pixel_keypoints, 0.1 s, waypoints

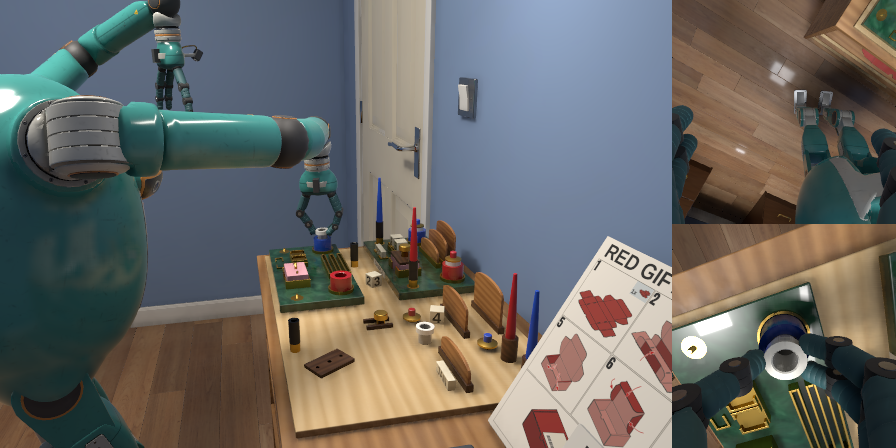R -35 10 1330, 6 95 31, 99 -3 -10, 23, tips 0 -21 146, 12 19 147, -12 20 146. L -389 -287 1328, 3 95 30, 62 22 -75, 126, tips 0 75 145, 12 -74 147, -12 -74 147. Base. Camera 507, -3 -95 -31

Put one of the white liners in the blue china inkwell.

R482439503479511502490510503t500508498i500494498m500494498 L334247499353326500329320500 B500501500
